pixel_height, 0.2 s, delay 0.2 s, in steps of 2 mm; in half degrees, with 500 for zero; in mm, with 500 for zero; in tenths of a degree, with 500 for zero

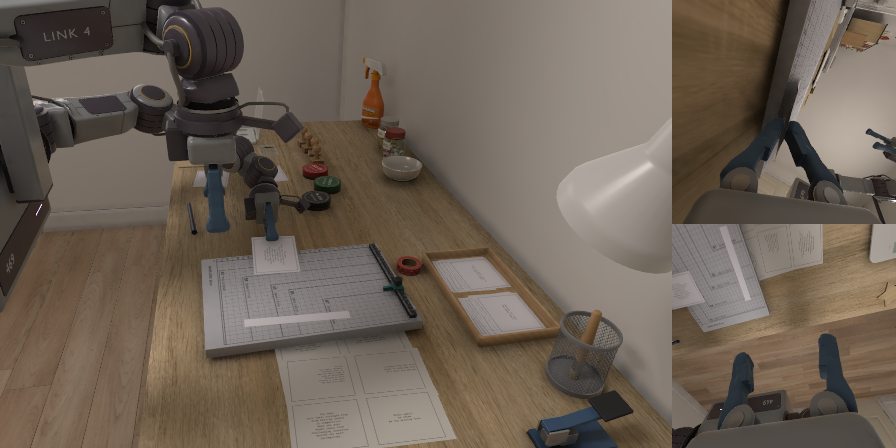R -126 274 526, 0 100 0, 25 0 -97, 72. L -104 524 872, 23 38 -90, 10 -93 -36, 1. Base. Camera 1317, 2 49 87, 100 -5 0

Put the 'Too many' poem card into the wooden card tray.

L280205427500491500499
